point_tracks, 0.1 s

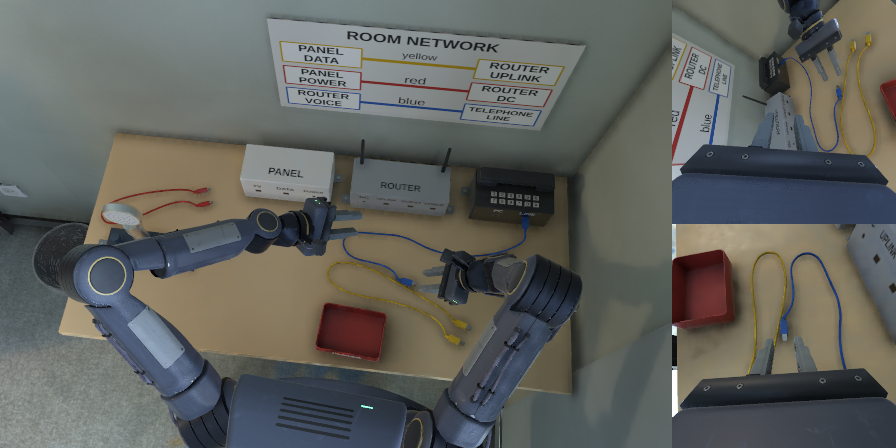R 212 132 1474, -58 14 80, 29 -89 36, 29. L 36 -1 1322, 81 -6 59, -24 87 43, 29. Base. Camera 1471, -1 -39 -92
0: (464.3, 276.0, 1.378)
1: (423.5, 289.6, 1.466)
2: (428.4, 270.4, 1.483)
10: (304.1, 226.5, 1.252)
11: (349.3, 232.7, 1.333)
12: (355.2, 212.5, 1.312)
base: (0.000, 0.000, 0.000)

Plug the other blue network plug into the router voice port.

0: (456.8, 276.7, 1.396)
1: (416.9, 290.1, 1.484)
2: (421.8, 271.1, 1.502)
10: (304.2, 226.4, 1.252)
11: (349.3, 232.7, 1.333)
12: (355.2, 212.4, 1.312)
